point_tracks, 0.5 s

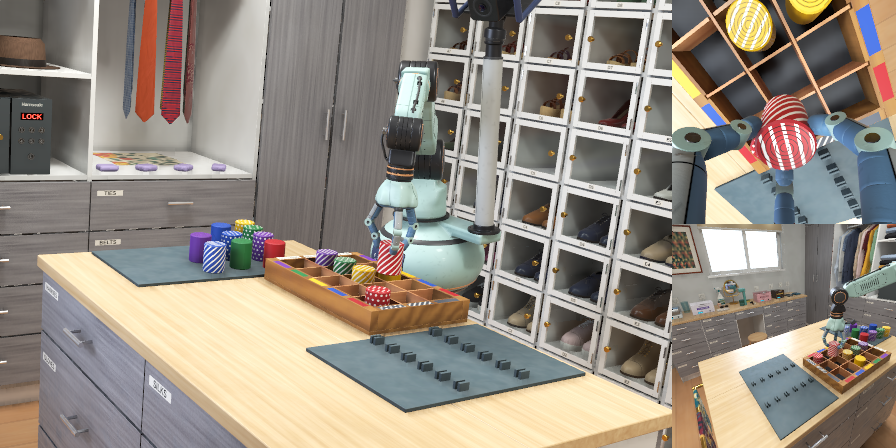R 124 47 1982, -10 97 21, 90 18 -40, 47, tips 0 -30 146, 28 16 146, -27 16 146. Base. Camera 601, 10 -97 -20
0: (396.7, 191.5, 1.957)
1: (376.6, 241.4, 1.996)
2: (404.3, 247.1, 1.969)
3: (0.000, -0.030, 0.146)
4: (0.028, 0.016, 0.146)
5: (-0.027, 0.016, 0.146)
base: (0.000, 0.000, 0.000)

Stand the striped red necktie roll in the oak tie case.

0: (414.3, 209.2, 1.936)
1: (397.0, 260.0, 1.971)
2: (419.0, 264.6, 1.950)
3: (0.000, -0.008, 0.136)
4: (-0.001, -0.002, 0.130)
5: (0.004, 0.001, 0.130)
